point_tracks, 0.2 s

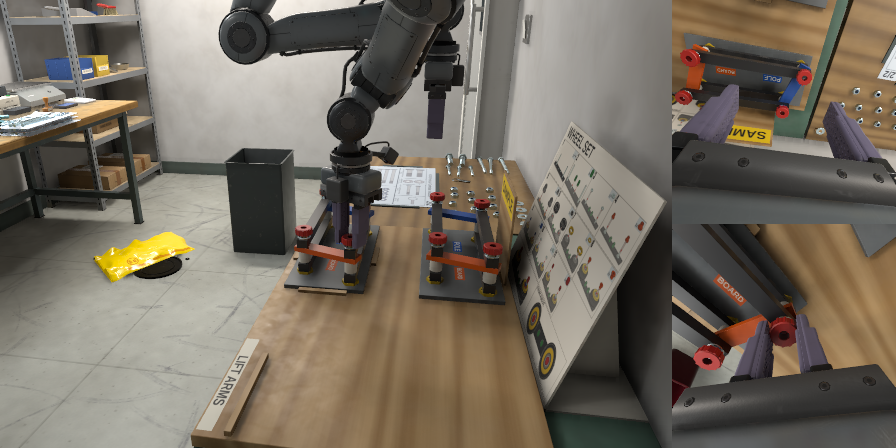R 25 23 918, 1 93 38, 77 24 -60, 28. L 192 -189 1025, 1 92 38, 19 -38 91, 94. Base. Camera 1267, -1 -92 -38
0: (350.0, 169.5, 0.873)
1: (338.9, 232.6, 0.933)
2: (360.6, 239.7, 0.904)
10: (438.3, 60.8, 0.979)
11: (434.7, 119.5, 1.077)
12: (433.8, 131.7, 0.973)
base: (0.000, 0.000, 0.000)

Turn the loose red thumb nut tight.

0: (349.2, 168.8, 0.873)
1: (343.3, 231.8, 0.934)
2: (355.7, 239.0, 0.904)
10: (438.3, 60.8, 0.979)
11: (434.8, 119.4, 1.077)
12: (433.8, 131.7, 0.973)
